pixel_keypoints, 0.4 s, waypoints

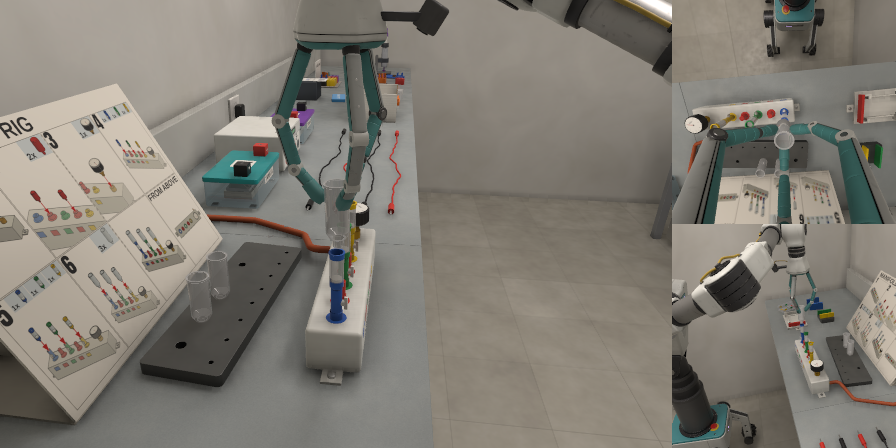R 2 -31 517, -1 91 41, -68 30 -67, 20, tips 0 -16 198, 14 8 199, -15 9 199. Camera 393, 1 -91 -41

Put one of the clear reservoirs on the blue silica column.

R502286502509459493492468512t500511496i483491494m515490494
